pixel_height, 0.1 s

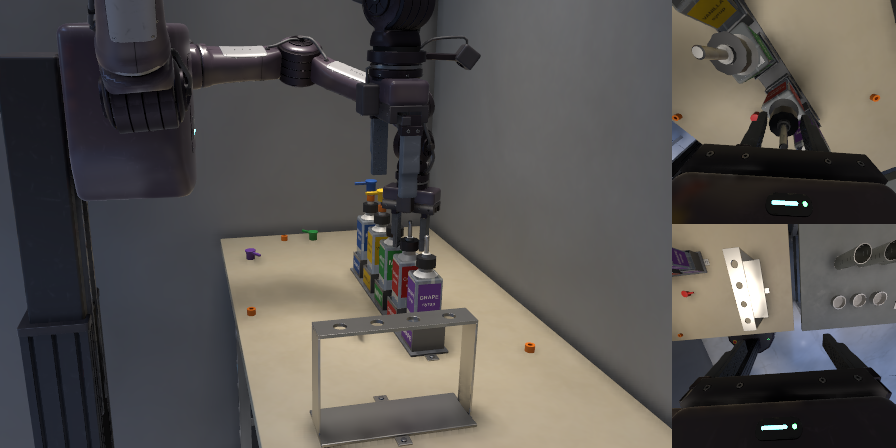R 71 185 807, 0 100 0, 22 0 -98, 110. L 157 447 1318, 0 100 -1, 89 0 -45, 47. Base. Camera 634, 0 29 96, 100 -1 0

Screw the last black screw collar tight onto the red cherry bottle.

R392174450500500500500 L409242188500448500500 B500500500
